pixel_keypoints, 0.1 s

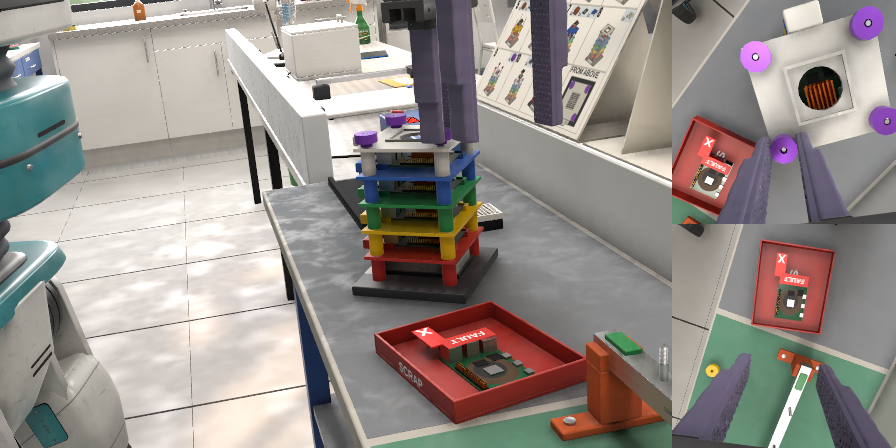R 131 -82 637, 11 95 31, 92 -21 33, 64. L 110 -102 888, 10 95 30, 53 -31 79, 25. Base. Camera 379, -11 -95 -30

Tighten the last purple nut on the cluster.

R661116500 L594185500617352491587362511
